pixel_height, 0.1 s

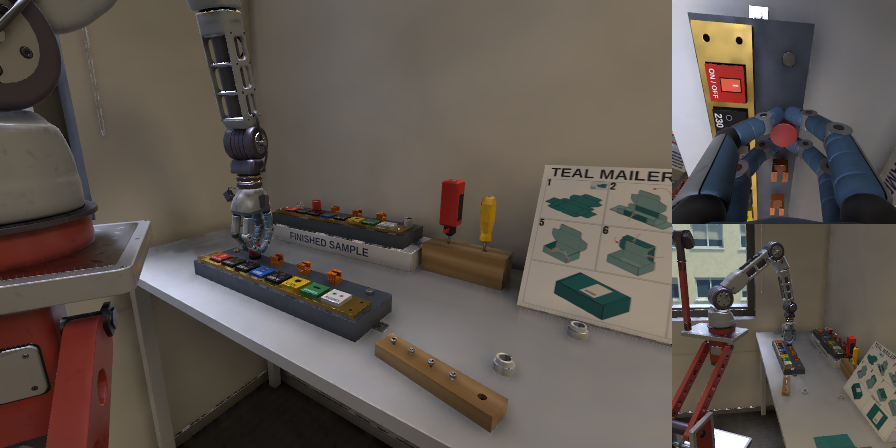R -205 259 774, 0 100 1, 52 -1 85, 0, tips 19 -6 145, 18 7 145, -18 6 145, -18 -7 145. Camera 324, 0 25 97, 100 1 0

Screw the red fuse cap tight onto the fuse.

R254246066500557500500t499509496i500483492m500484491r500516492
